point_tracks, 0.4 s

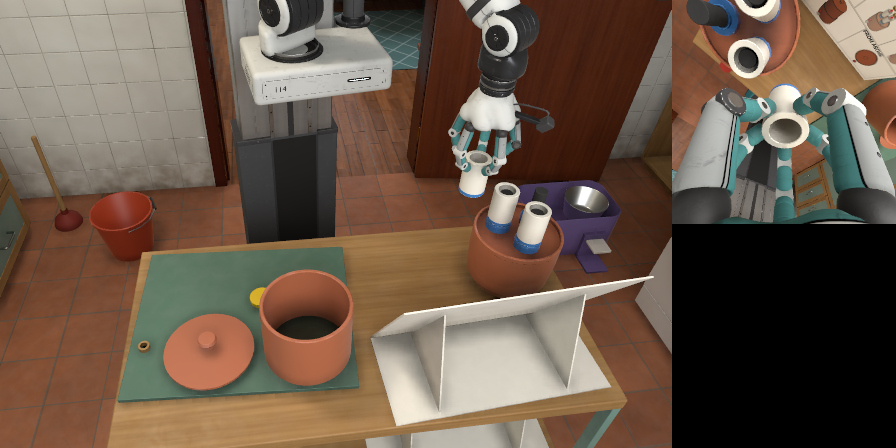R 271 -121 1047, -2 73 68, -100 -2 0, 42, tips 0 -27 145, 28 -9 145, 17 25 145, -17 24 146, -27 -8 146. Base. Camera 922, 1 -74 -67
0: (491.3, 103.2, 0.966)
1: (494.2, 159.4, 1.047)
2: (461.6, 158.6, 1.047)
3: (0.000, -0.027, 0.145)
4: (0.028, -0.009, 0.145)
5: (0.017, 0.025, 0.145)
6: (-0.017, 0.024, 0.146)
7: (-0.027, -0.008, 0.146)
base: (0.000, 0.000, 0.000)

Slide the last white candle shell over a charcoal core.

0: (549.5, 81.7, 0.952)
1: (544.0, 140.0, 1.034)
2: (519.1, 140.1, 1.032)
3: (0.000, 0.004, 0.125)
4: (-0.012, 0.005, 0.115)
5: (-0.007, -0.013, 0.112)
6: (0.008, -0.015, 0.112)
7: (0.014, 0.008, 0.113)
